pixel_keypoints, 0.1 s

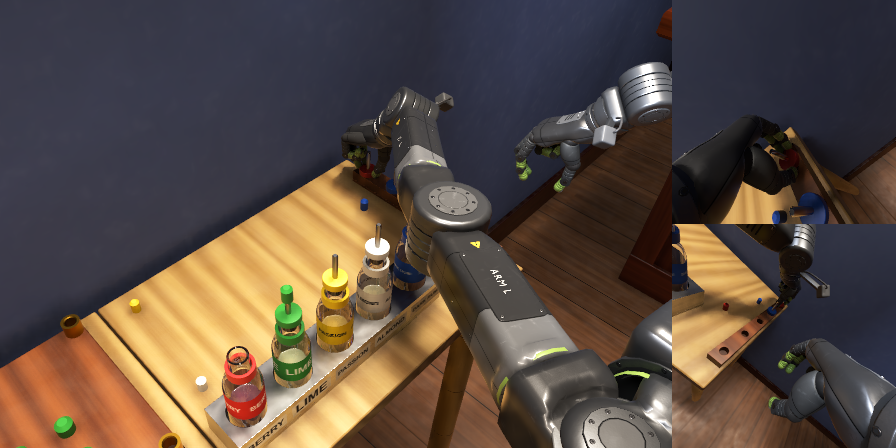R 354 -79 1035, 0 73 69, -79 -42 44, 45, tips 15 17 124, 23 76 125, 6 77 126, -10 40 66, -21 39 59. L 64 -114 1187, -4 69 72, 60 60 -53, 26, tips 16 -25 124, 24 -66 125, 6 -67 125, -10 -40 64, -21 -39 58. Base. Camera 775, 0 -73 -69

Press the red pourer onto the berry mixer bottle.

R722342500t500500500i500500500m500500500r500500500l500500499 L536331493536413497526400491t502476493i499511497m499512496r500500497l501499498 B500500500
